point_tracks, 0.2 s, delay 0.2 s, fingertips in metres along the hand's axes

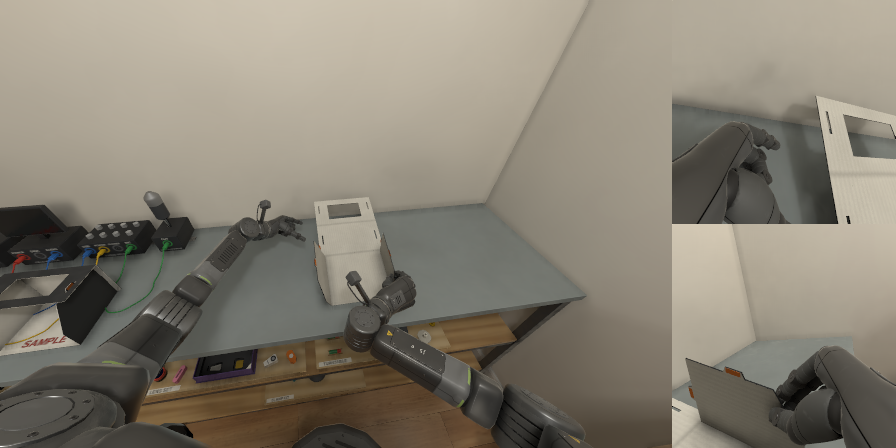R 170 152 651, 13 -10 99, 92 -35 -16, 0, tips 16 40 124, 21 52 126, 4 50 125, -12 44 120, -28 49 109. L -132 24 849, 85 33 42, 22 50 -84, 72, tips 15 12 123, 15 -105 124, 6 -44 74, -10 -40 66, -21 -39 59. Base. Camera 1465, 0 -77 -64
0: (400.0, 292.0, 0.533)
1: (390.3, 276.5, 0.653)
2: (396.9, 274.3, 0.650)
3 thumb: (0.016, 0.040, 0.124)
4 index: (0.021, 0.052, 0.126)
5 middle: (0.004, 0.050, 0.125)
6 ring: (-0.012, 0.044, 0.120)
7 little: (-0.028, 0.049, 0.109)
10: (269.7, 218.4, 0.799)
11: (301.4, 235.8, 0.811)
12: (299.3, 223.3, 0.888)
13 thumb: (0.015, 0.012, 0.123)
14 index: (0.015, -0.105, 0.124)
15 middle: (0.006, -0.044, 0.074)
16 ring: (-0.010, -0.040, 0.066)
17 little: (-0.021, -0.039, 0.059)
base: (0.000, 0.000, 0.000)

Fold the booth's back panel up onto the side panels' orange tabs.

0: (400.3, 292.0, 0.534)
1: (390.5, 276.4, 0.653)
2: (397.1, 274.3, 0.650)
3 thumb: (0.010, 0.062, 0.114)
4 index: (0.020, 0.037, 0.119)
5 middle: (0.005, 0.042, 0.120)
7 little: (-0.028, 0.050, 0.109)
10: (287.9, 214.8, 0.815)
11: (318.6, 232.3, 0.819)
12: (315.8, 221.2, 0.899)
15 middle: (0.006, -0.043, 0.074)
16 ring: (-0.010, -0.041, 0.065)
